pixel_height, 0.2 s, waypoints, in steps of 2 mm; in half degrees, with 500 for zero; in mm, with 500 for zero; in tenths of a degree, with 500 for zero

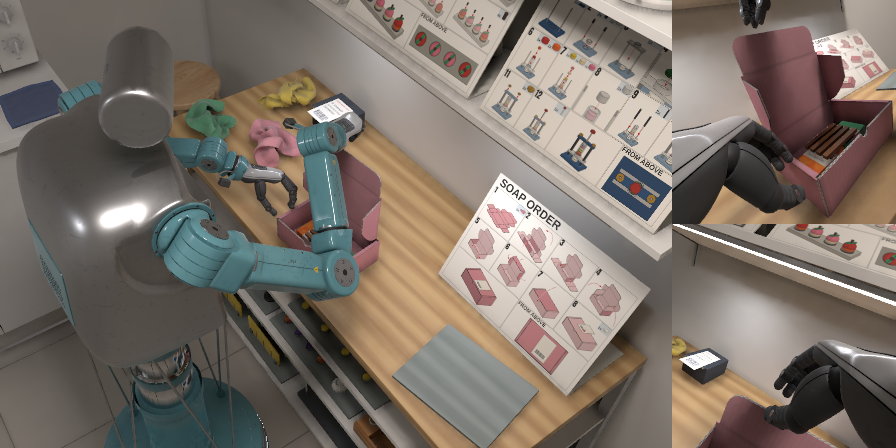R 40 1074 1318, -3 88 47, 71 -31 63, 23, tips 15 28 125, 21 65 125, 4 66 125. L -109 1293 1313, 36 88 -32, -90 24 -37, 31, tips 15 -24 125, 22 -70 126, 4 -70 125. Base. Camera 2170, 2 72 70, 100 -2 0

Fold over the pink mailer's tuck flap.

R343139548500500500499t501500500i500499500m500500500 L280209433500500503499t500500500i499502500m500500500 B500500500
